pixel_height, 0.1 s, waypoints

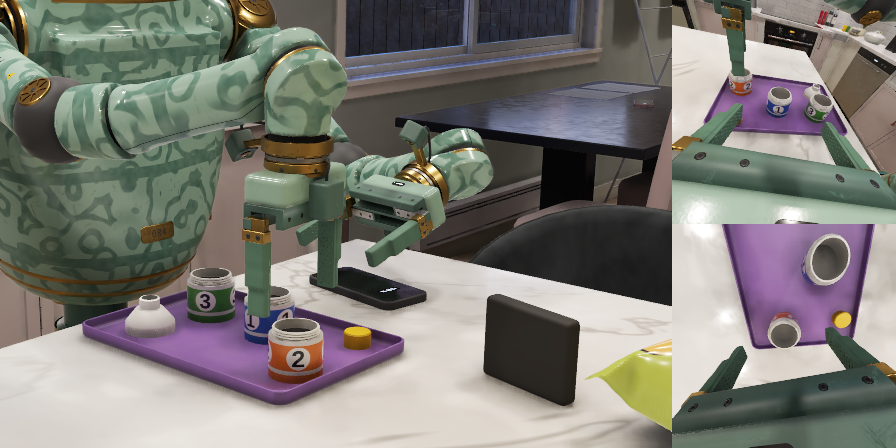R -35 328 1058, -1 100 0, 53 1 85, 110. L 11 332 1247, -70 34 -63, -66 1 75, 110. Camera 421, 0 24 97, 100 -2 0

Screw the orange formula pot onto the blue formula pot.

R294296084501501500464 L339243089500501499500
